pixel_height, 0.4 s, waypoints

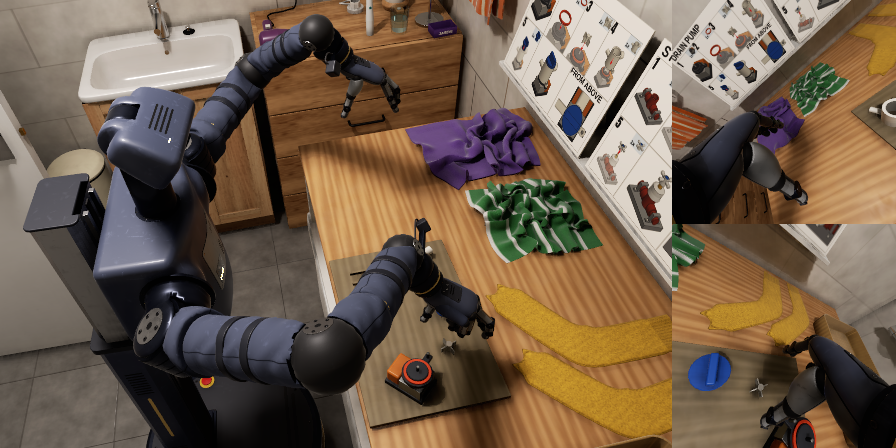R 173 943 622, 0 100 0, 96 0 -28, 96, tips 15 -12 123, 23 102 125, 6 106 125, -10 40 66, -21 39 60. L 31 761 1085, 0 100 0, -99 0 -14, 96, tips 15 12 123, 21 -106 124, 4 -106 125, -13 -107 122, -28 -104 102. Camera 1050, -4 72 69, 100 6 0

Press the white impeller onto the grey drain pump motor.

R453328085500500500482t500517502i500490500m500488500r500500500l501500499 L369109289
